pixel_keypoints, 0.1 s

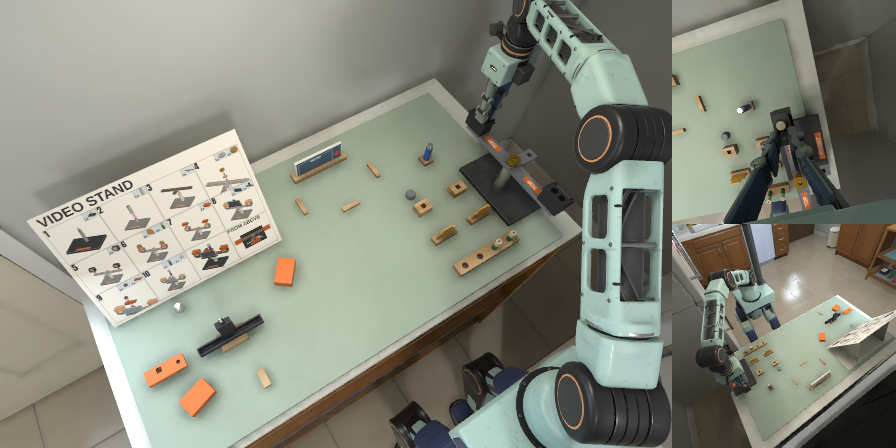R 357 -264 1039, -3 49 87, 86 -44 27, 16. Base. Camera 987, 0 -47 -88

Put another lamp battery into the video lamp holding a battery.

R667274501641338500655327502 B500500500
